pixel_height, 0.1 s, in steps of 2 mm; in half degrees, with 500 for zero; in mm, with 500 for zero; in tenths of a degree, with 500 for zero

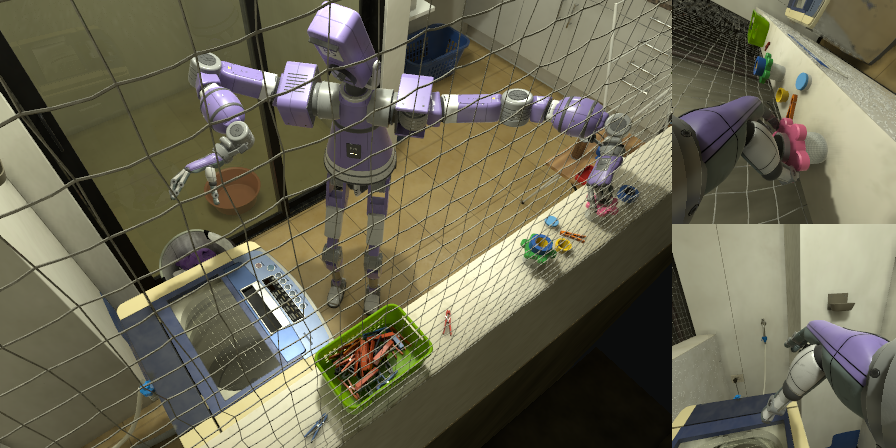R -422 1011 890, -17 68 -72, -91 -39 -15, 96, tips 15 -12 123, 21 106 124, 4 106 125, -13 107 122. L 772 1101 930, 35 84 -41, 76 0 65, 42, tips 14 -8 124, 15 -86 125, 6 -45 62, -10 -42 56. Base. Camera 2300, -2 79 62, 100 2 0

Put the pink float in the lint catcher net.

R195197645 L601201600500500500485t501488500i501512500m500500500r500500500 B500500500
